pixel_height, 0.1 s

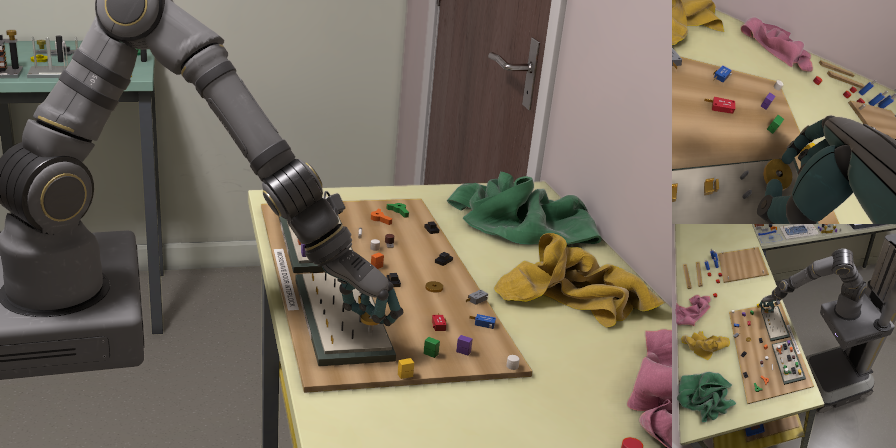R 73 629 1031, 10 98 18, 82 3 -57, 12, tips 15 22 91, 15 56 92, 5 38 52. Base. Camera 676, 2 43 90, 100 -4 0

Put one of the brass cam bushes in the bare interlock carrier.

R369323040500500500488t501511495i501490495m500500500 B500500500
